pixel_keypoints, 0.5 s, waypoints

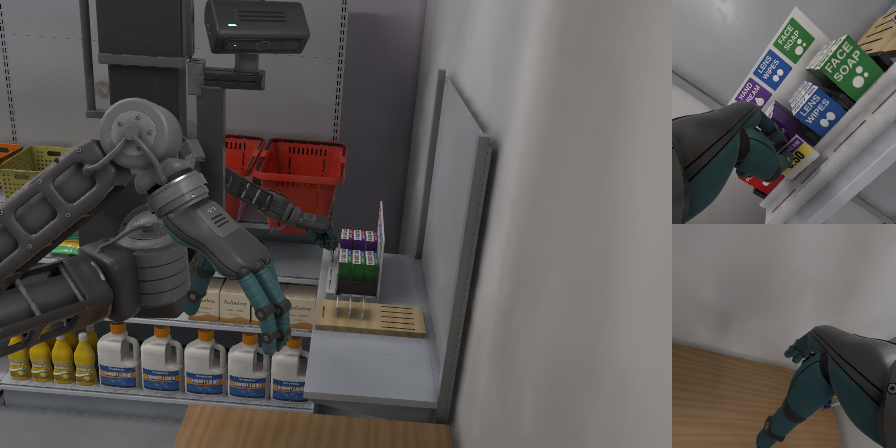R -112 106 745, -6 92 38, 90 21 -38, 96, tips 15 -12 123, 21 106 124, 4 106 125, -13 107 122. L -25 73 2120, 37 74 56, -93 26 27, 0, tips 20 -51 119, 21 -63 125, 5 -36 72, -9 -32 67. Base. Camera 953, 7 -92 -38

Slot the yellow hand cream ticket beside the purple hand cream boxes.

R399491500 L478491501489535501495533501t501495497i500508497m500499500r500499499
